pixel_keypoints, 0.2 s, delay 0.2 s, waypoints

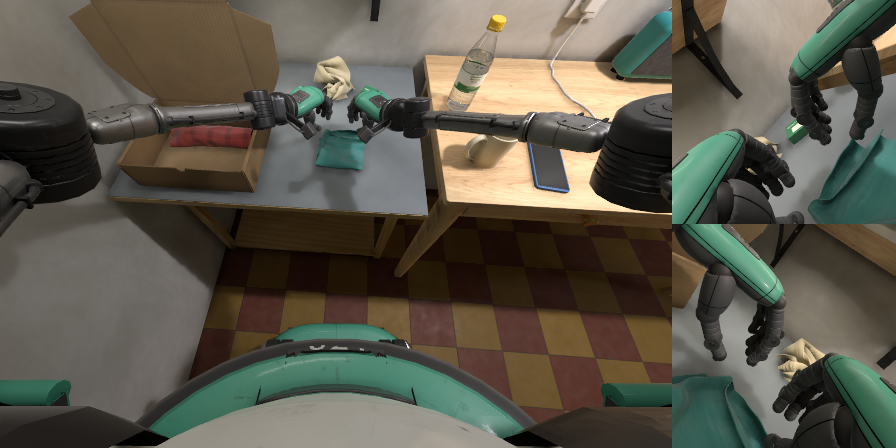R 56 -269 688, -20 13 97, -47 -88 2, 20, tips 15 29 125, 21 64 126, 4 64 125, -13 65 121, -28 67 109. L -38 -279 691, 23 14 96, -55 84 1, 23, tips 15 -28 124, 21 -66 125, 4 -65 125, -13 -66 122, -28 -68 109. Base. Head 0 55. Camera 543, 0 -45 -89

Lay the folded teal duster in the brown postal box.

R537300484525353488516330487t500500500i500500500m500500500r500499500l500500500 L468293486480347488488327488t500500500i500500500m500500500r500500500l500500500 B500500500
